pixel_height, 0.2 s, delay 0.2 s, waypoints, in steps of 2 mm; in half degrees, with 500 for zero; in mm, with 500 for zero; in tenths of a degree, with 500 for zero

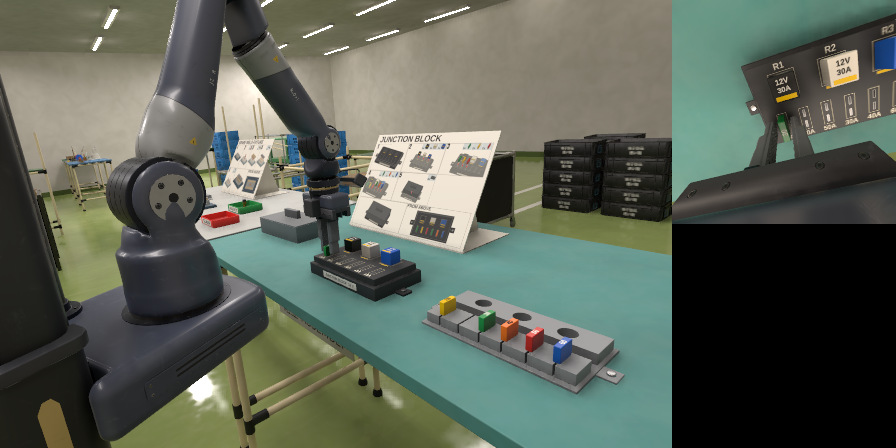R -37 266 820, 0 100 0, 59 0 -81, 21. Base. Camera 1173, -2 25 97, 100 9 0

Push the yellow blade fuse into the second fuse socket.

R329236466501500500500 B500500500
